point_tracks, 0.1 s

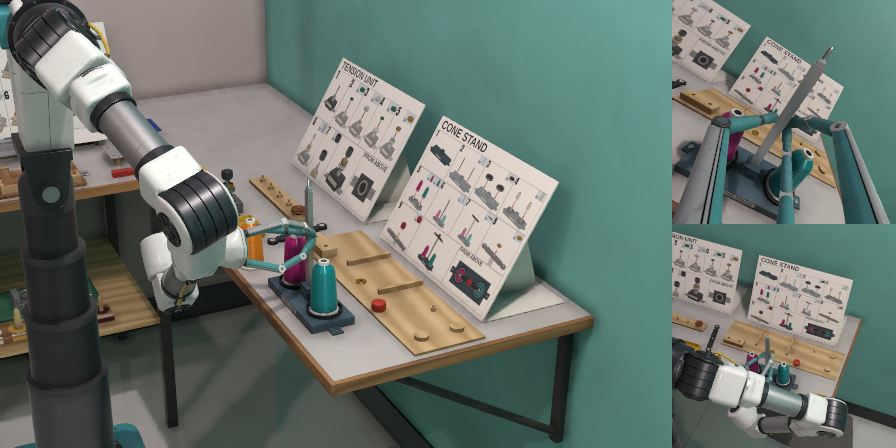R -52 22 2090, 86 -11 49, 50 35 -79, 12, tips 0 -16 199, 4 9 197, -6 9 197. Base. Camera 1037, 0 -91 -41
0: (250.8, 242.3, 2.031)
1: (303.7, 231.8, 2.102)
2: (311.7, 237.7, 2.077)
3: (0.000, -0.016, 0.199)
4: (0.004, 0.009, 0.197)
5: (-0.006, 0.009, 0.197)
base: (0.000, 0.000, 0.000)

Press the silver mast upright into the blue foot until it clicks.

0: (250.6, 241.2, 2.031)
1: (303.3, 230.3, 2.103)
2: (311.5, 236.4, 2.077)
3: (0.000, -0.018, 0.199)
4: (0.006, 0.009, 0.197)
5: (-0.007, 0.009, 0.197)
